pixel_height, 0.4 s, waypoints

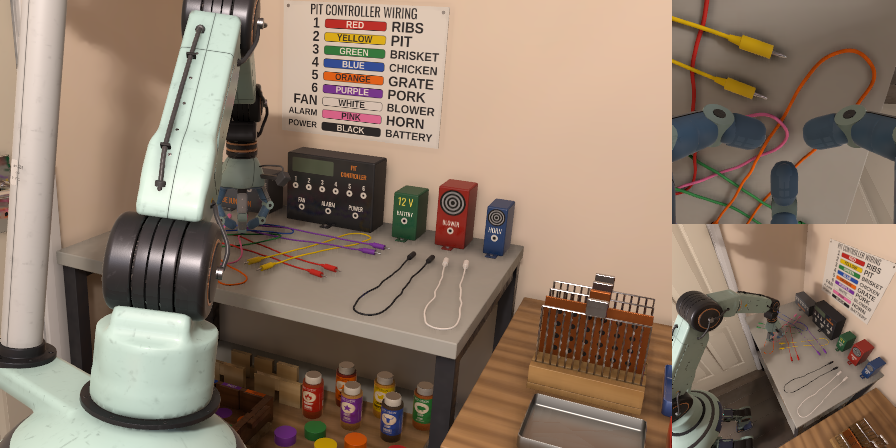R -170 444 1353, 0 100 -1, -79 0 -61, 27, tips 0 -21 133, 19 11 133, -19 11 133. Base. Camera 529, 1 30 95, 100 -4 0

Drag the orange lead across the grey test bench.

R213251030500500501499t500500500i500500500m500500500
